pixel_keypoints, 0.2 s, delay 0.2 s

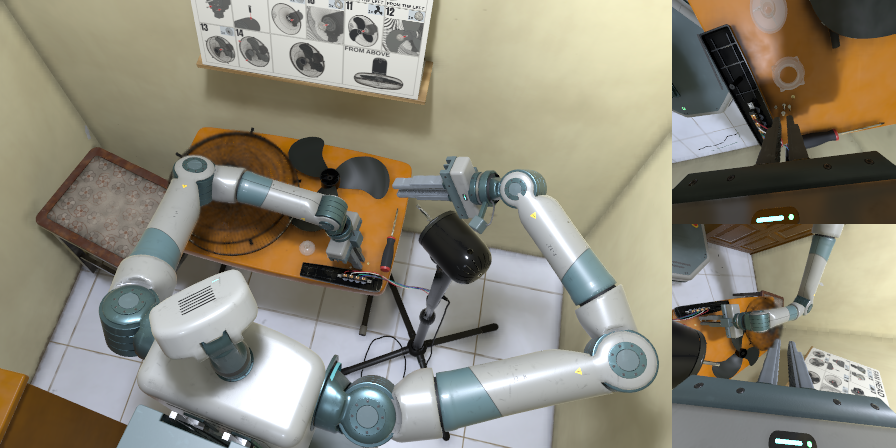R 138 -76 1284, -80 -4 60, -42 -67 -61, 14. L 62 104 1693, 29 51 81, 34 -85 41, 11. Base. Camera 2259, -3 -44 -90

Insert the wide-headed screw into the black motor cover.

R616445500 L510525504524548504521563504 B500500500
